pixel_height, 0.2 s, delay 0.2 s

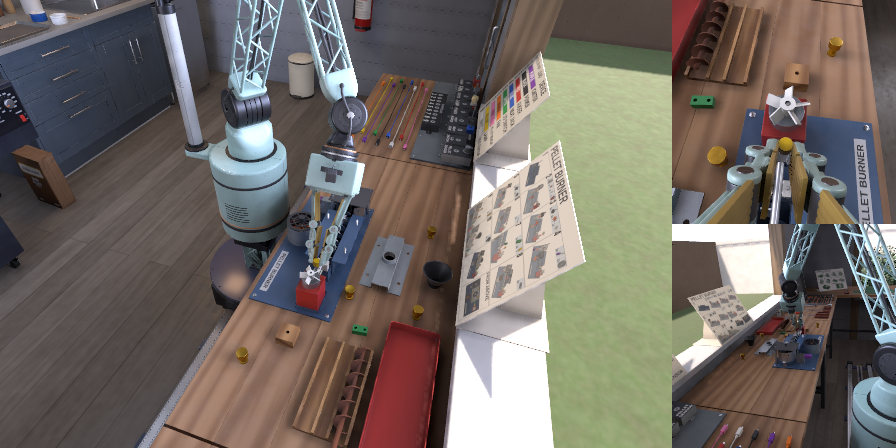R -17 711 684, -17 85 -50, -95 0 32, 14. Base. Camera 823, 2 66 75, 100 -3 0

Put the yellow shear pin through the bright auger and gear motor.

R318254110500500500486 B500500500
